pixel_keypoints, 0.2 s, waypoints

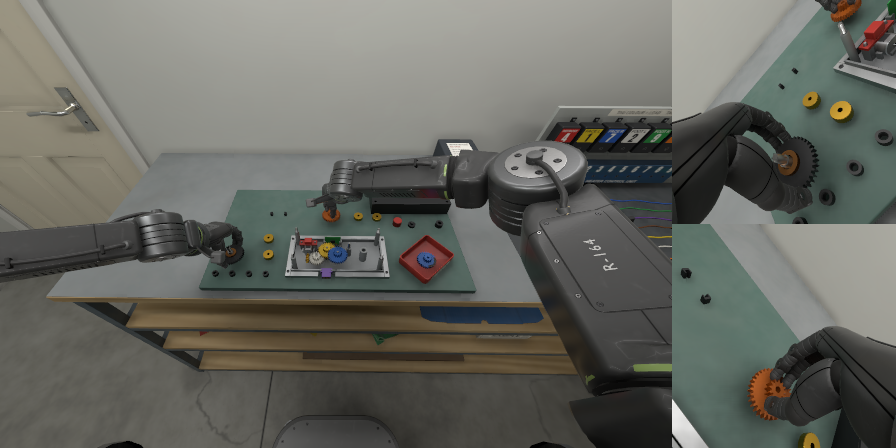R -14 -36 701, 0 66 75, -26 -73 64, 14, tips 12 23 104, 20 50 105, 5 51 105, -8 35 50, -18 34 45. L -246 67 600, 0 66 75, -18 74 -65, 51, tips 12 -8 105, 20 -71 105, 6 -72 105, -9 -36 47, -18 -35 43. Base. Head 0 49. Camera 557, 0 -66 -75

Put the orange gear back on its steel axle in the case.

R493406442495467456493459444t500504499i499497499m500498499r500500500l500500500 L376490499389556508400528492t501489500i499507499m500504499r500501500l500500500 B500500500 E500500
